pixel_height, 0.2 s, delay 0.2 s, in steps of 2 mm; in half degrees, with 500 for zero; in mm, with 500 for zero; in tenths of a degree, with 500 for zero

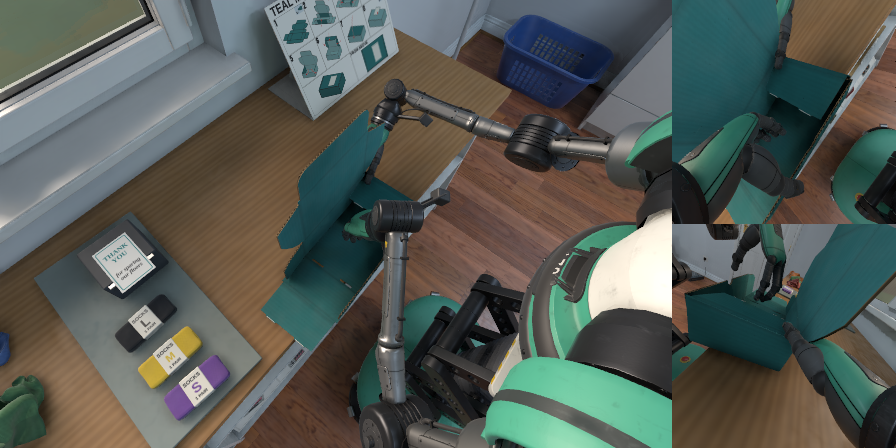R 105 750 520, 1 94 -34, -69 -24 -68, 30, tips 57 104 74, 27 144 97, 4 153 102, -18 145 97, -40 123 85. L 106 683 295, 16 95 -28, 44 -32 -84, 80, tips 15 -2 125, 21 -93 127, 5 -99 126, -12 -97 122, -28 -98 106. Base. Camera 1545, 3 89 46, 100 -3 0

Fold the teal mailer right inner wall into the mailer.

R366180392502501499499t488501506i500500500m500500500l500499501 L375243442507532503472t500488500i500514499m500517500r500519500l501514504 B500500500
